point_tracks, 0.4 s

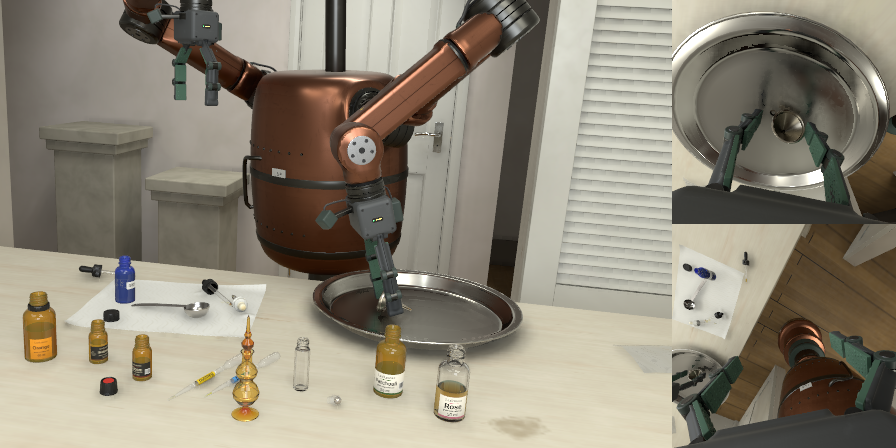R -292 -252 1369, -6 97 23, -59 -22 77, 138. L 89 124 1146, 21 94 28, -20 -24 95, 74. Camera 415, 6 -97 -23
0: (194.8, 42.0, 1.341)
1: (211.2, 105.0, 1.307)
2: (178.5, 99.0, 1.430)
10: (372.9, 229.8, 1.112)
11: (378.9, 285.4, 1.191)
12: (393.7, 304.0, 1.101)

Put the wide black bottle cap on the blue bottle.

10: (371.1, 213.2, 1.104)
11: (377.0, 270.2, 1.182)
12: (392.2, 287.8, 1.093)
